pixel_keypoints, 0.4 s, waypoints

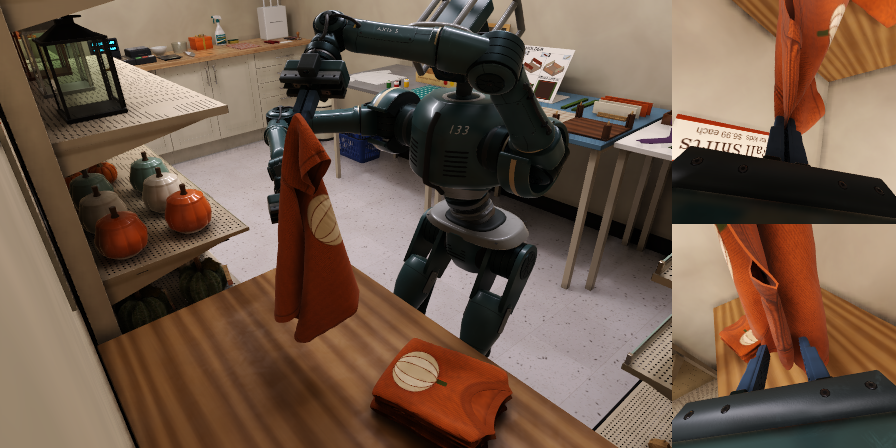R -66 34 974, 27 78 -56, -96 18 -21, 41. L -61 -171 788, -25 89 -38, 94 13 -33, 2. Base. Camera 1551, -6 -87 -49

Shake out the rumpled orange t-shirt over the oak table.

R455460499482521499454529499 L482267501468349501458348499 B500500500
